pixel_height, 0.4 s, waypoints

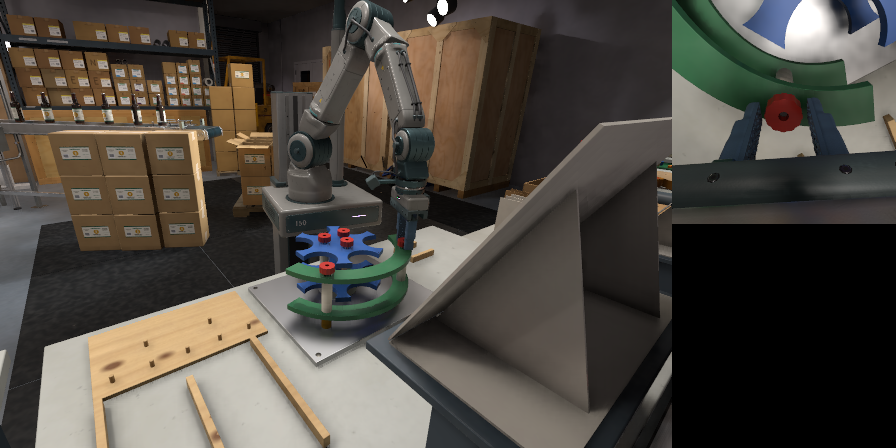R 170 320 734, 0 100 0, -18 0 98, 40. Base. Camera 470, 1 36 93, 100 -2 0

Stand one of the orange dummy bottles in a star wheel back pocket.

R404239152500500500504 B500500500
